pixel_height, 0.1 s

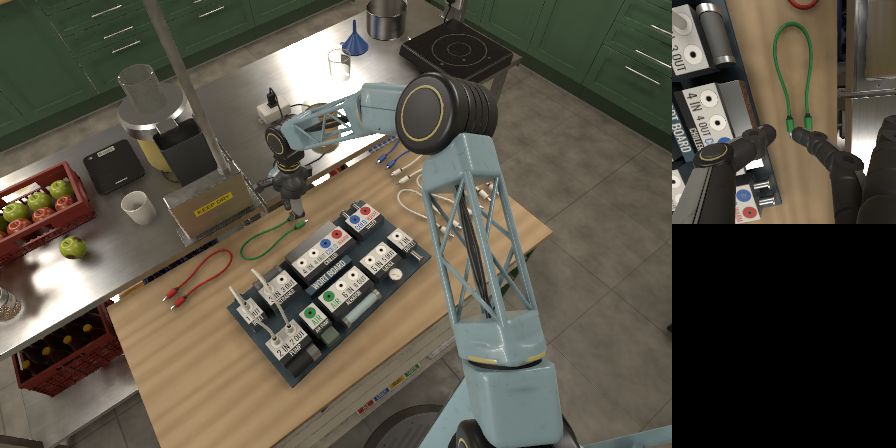R -200 960 698, -13 99 -7, -45 0 89, 19, tips 0 -22 176, 30 122 159, 0 20 178, -30 125 157. Base. Camera 1087, -6 83 55, 100 7 0

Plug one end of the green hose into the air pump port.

R285199120511490482499t500500500i500503497m500500500r500501500
